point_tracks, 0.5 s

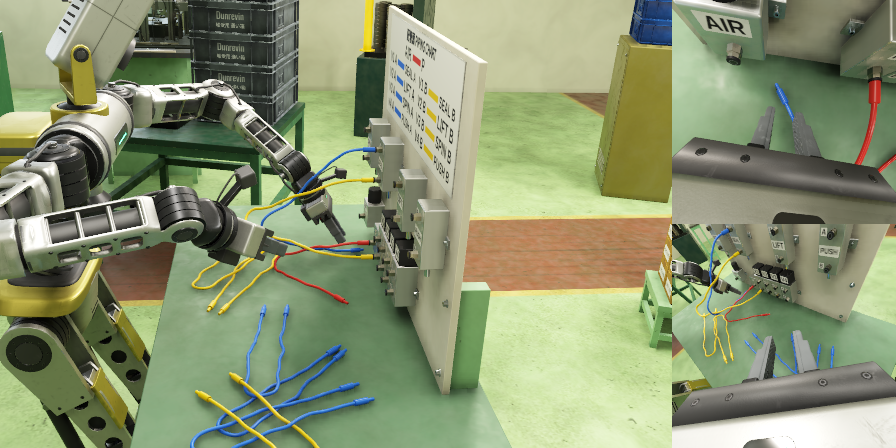R -102 34 1109, 51 22 83, 78 27 -56, 26. L 10 28 1733, 52 78 34, 0 40 -92, 26. Base. Camera 758, 3 -92 -39
0: (220.7, 228.1, 1.010)
1: (259.5, 240.5, 1.122)
2: (280.9, 248.8, 1.096)
10: (313.4, 195.7, 1.692)
11: (339.1, 238.5, 1.712)
12: (339.0, 230.7, 1.754)
base: (0.000, 0.000, 0.000)

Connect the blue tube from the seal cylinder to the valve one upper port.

0: (220.7, 227.8, 1.009)
1: (259.5, 240.2, 1.122)
2: (280.9, 248.6, 1.096)
10: (315.5, 198.8, 1.685)
11: (341.4, 241.6, 1.705)
12: (341.1, 233.8, 1.748)
